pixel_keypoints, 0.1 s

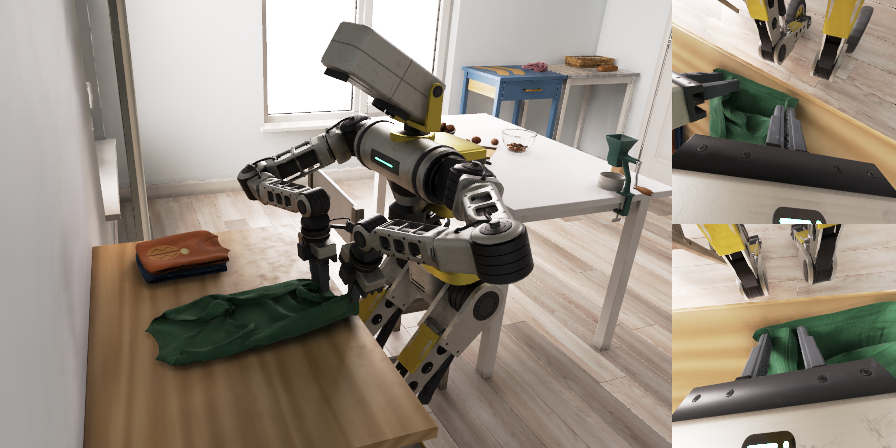R -38 141 1381, 6 91 42, 48 34 -81, 38. L 38 156 1245, -15 67 73, 46 70 -55, 3. Base. Camera 710, 3 -91 -41

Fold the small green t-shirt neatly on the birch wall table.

R480519500479579498488592503 L527554500518609501515601499 B500500500
